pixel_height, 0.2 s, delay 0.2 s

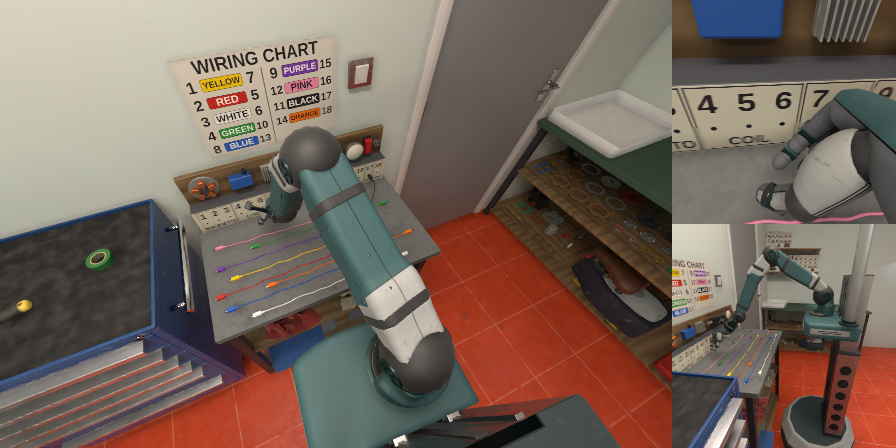R -263 753 586, -56 83 -5, 10 12 99, 8, tips 15 31 124, 15 64 126, 6 44 74. Base. Camera 828, 0 80 60, 100 0 0

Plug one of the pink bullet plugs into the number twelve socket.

R233235048515455482501t500500500i500501499m500500500 B500500500
